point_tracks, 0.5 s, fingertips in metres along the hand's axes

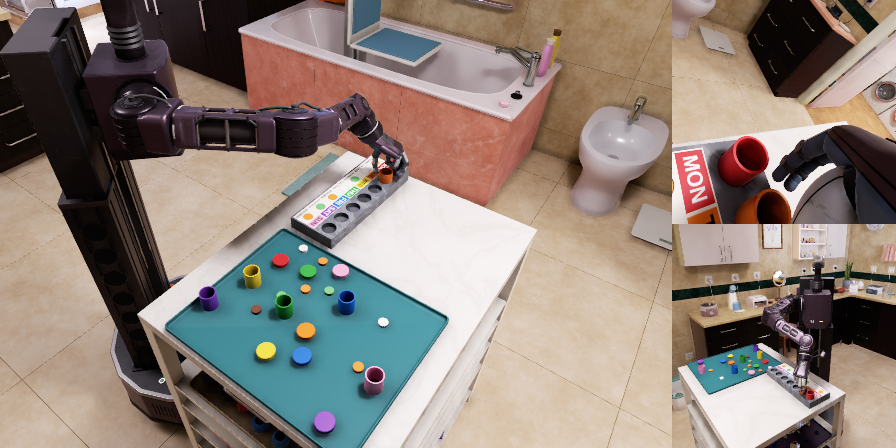R 137 -143 1286, -1 75 66, 100 4 -3, 45, tips 13 7 105, 20 65 106, 6 66 106, -8 36 48, -18 35 43. Base. Camera 823, 1 -74 -67
0: (391.2, 128.5, 1.207)
1: (374.9, 168.0, 1.287)
2: (399.7, 168.9, 1.285)
3 thumb: (0.013, 0.007, 0.105)
4 index: (0.020, 0.065, 0.106)
5 middle: (0.006, 0.066, 0.106)
6 ring: (-0.008, 0.036, 0.048)
7 little: (-0.018, 0.035, 0.043)
base: (0.000, 0.000, 0.000)

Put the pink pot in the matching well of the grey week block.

0: (390.7, 138.3, 1.124)
1: (371.2, 178.9, 1.208)
2: (401.9, 181.8, 1.200)
3 thumb: (0.013, 0.005, 0.104)
4 index: (0.020, 0.073, 0.105)
5 middle: (0.005, 0.074, 0.106)
6 ring: (-0.008, 0.034, 0.053)
7 little: (-0.018, 0.034, 0.049)
